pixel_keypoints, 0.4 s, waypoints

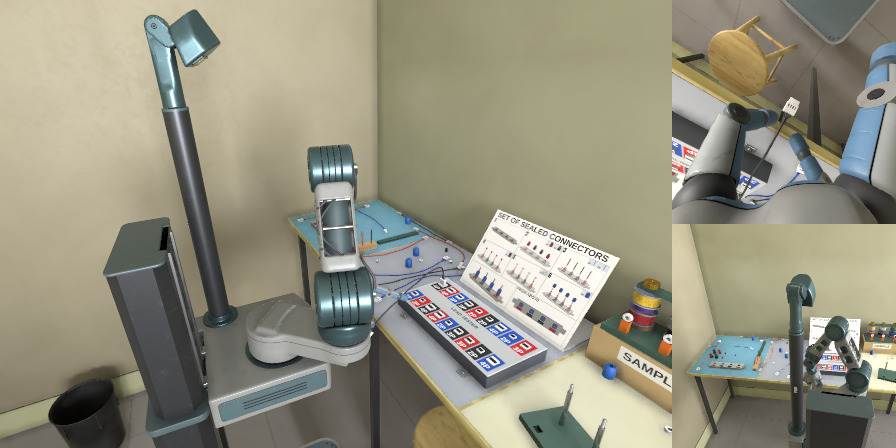R 97 281 1098, 33 84 42, -20 -38 91, 29, tips 0 -24 158, 124 0 138, 0 24 157, -124 0 138. Base. Camera 731, -5 -91 -40

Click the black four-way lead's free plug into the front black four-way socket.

R520613517534662524530650515t500500500i500500500m500501501r500500500 B500500500
